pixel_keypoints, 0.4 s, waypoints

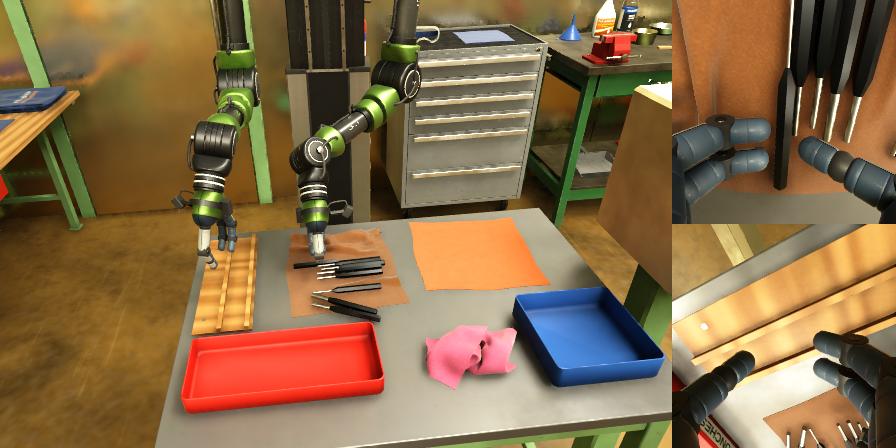R -245 61 1045, 4 84 54, 25 -53 81, 44, tips 0 -31 146, 12 30 147, -12 30 147. L -40 80 1151, 5 88 48, 10 48 -87, 19, tips 0 18 130, 12 -17 131, -12 -17 130. Base. Camera 1560, -4 -84 -54

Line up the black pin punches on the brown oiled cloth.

R373469500376556498391528502t500500500i500500500m500500500 L521485438524563446521543451t500500500i500500499m500500500 B500500500
